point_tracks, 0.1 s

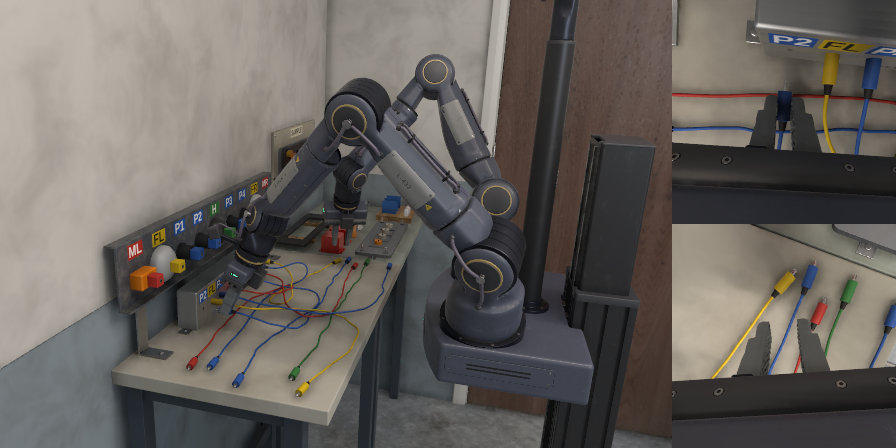R 14 44 1570, -10 76 64, 99 -1 17, 24. L -230 176 1220, -42 84 34, 24 -26 93, 12. Base. Camera 571, 3 -96 -28
0: (344.8, 204.8, 1.493)
1: (332.0, 239.3, 1.566)
2: (347.9, 239.0, 1.574)
10: (247.3, 259.6, 1.179)
11: (229.6, 302.8, 1.235)
12: (223.3, 308.8, 1.205)
base: (0.000, 0.000, 0.000)

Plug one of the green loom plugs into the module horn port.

0: (352.4, 207.5, 1.511)
1: (342.4, 241.1, 1.588)
2: (358.4, 241.7, 1.589)
10: (242.5, 260.6, 1.180)
11: (224.0, 304.7, 1.232)
12: (219.9, 308.4, 1.213)
